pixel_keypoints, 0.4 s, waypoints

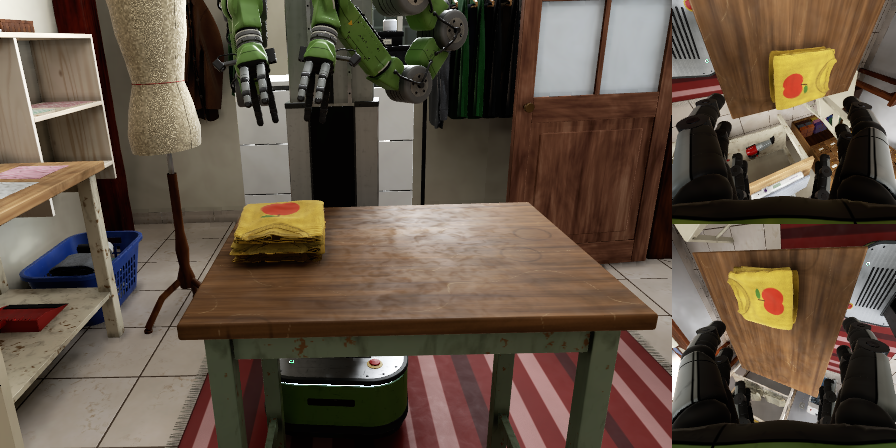R -166 -256 1175, 19 98 -8, 3 8 100, 126, tips 18 -73 147, 18 74 147, -18 74 147, -18 -74 147. L -52 -261 1170, -15 99 -8, -3 -8 -100, 126, tips 19 74 147, 18 -74 146, -18 -74 147, -18 74 147. Base. Camera 1182, -3 -94 -33

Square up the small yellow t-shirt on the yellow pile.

done
